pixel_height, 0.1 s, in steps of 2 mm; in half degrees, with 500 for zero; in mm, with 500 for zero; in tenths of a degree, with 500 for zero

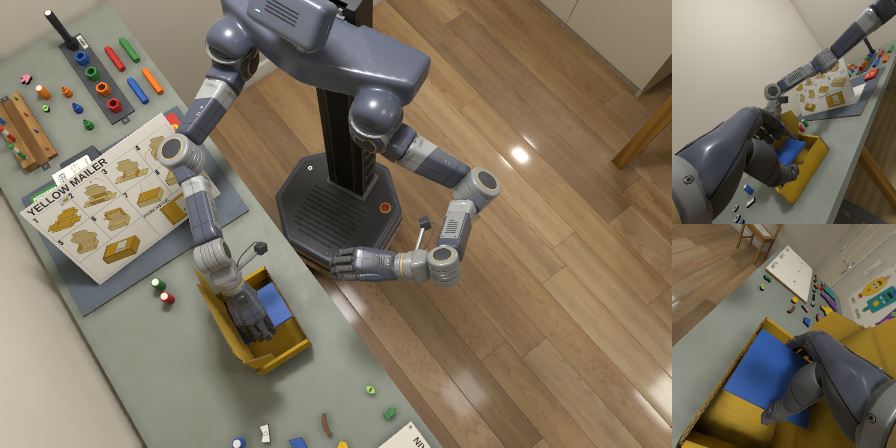R -264 1386 268, 1 100 -1, 53 -1 -85, 96, tips 14 -15 122, 21 103 125, 4 106 124, -12 102 122, -28 99 105. L -38 1260 358, -57 82 6, 81 57 -9, 49, tips 14 -15 124, 21 -79 125, 4 -79 125, -13 -79 122, -27 -82 110. Base. Camera 2372, -5 94 34, 100 5 0

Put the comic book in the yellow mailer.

R260314490500500500493t499513503i500488503m500500500r501496500l500502499 L347263556500500500501t500499500i500500500m500500500r500500500l500501500 B500500500
